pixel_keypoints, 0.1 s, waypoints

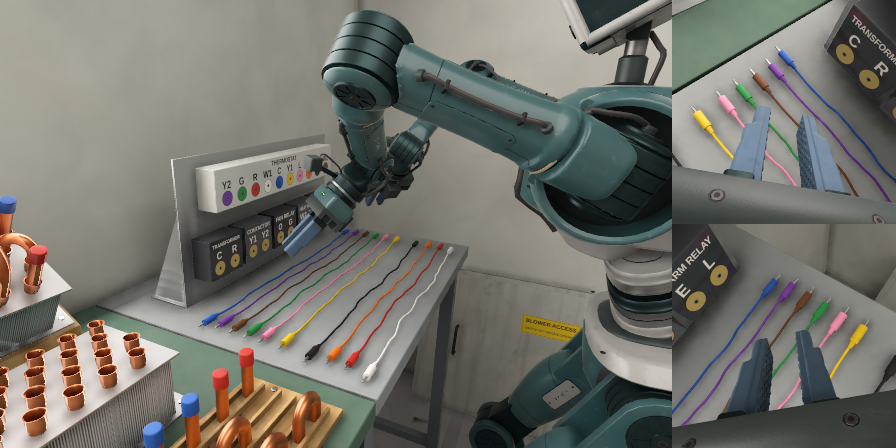R 99 -61 1108, -26 49 84, 93 -10 34, 21. L -80 39 772, -69 72 3, -24 -28 93, 23. Base. Camera 1253, 2 -95 -30

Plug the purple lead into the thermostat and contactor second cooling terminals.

R533441552520478558535477547 L468487530422558500432571506 B500500500
